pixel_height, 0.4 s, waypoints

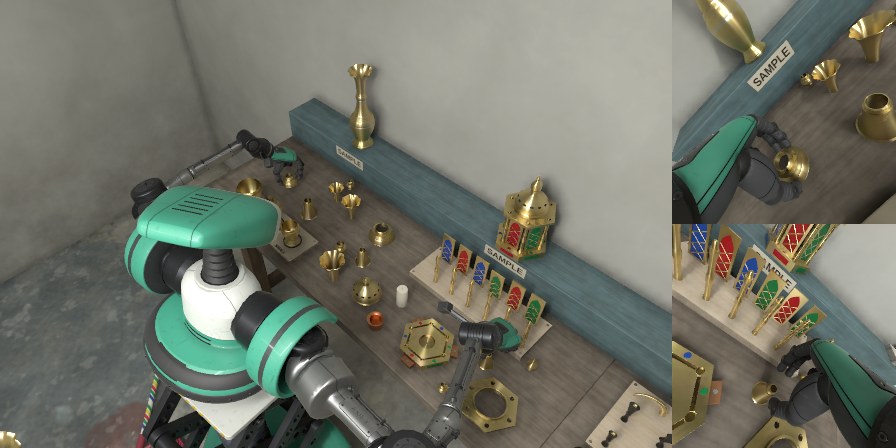R 295 1139 643, 0 100 0, 75 0 66, 38, tips 15 20 124, 24 73 125, 6 74 125, -10 40 66, -21 39 60. L -228 1160 1314, 2 100 1, -87 2 -49, 47, tips 15 -11 124, 23 -73 126, 6 -73 125, -10 -43 56, -22 -42 51. Base. Camera 1208, -5 73 69, 100 7 0

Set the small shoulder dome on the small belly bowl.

R489347068500500500501t500500500i500500500m500499500r500500500l500500500 L302182103500535500485t501484498i499508499m500508498r500500500l500500500 B500500500
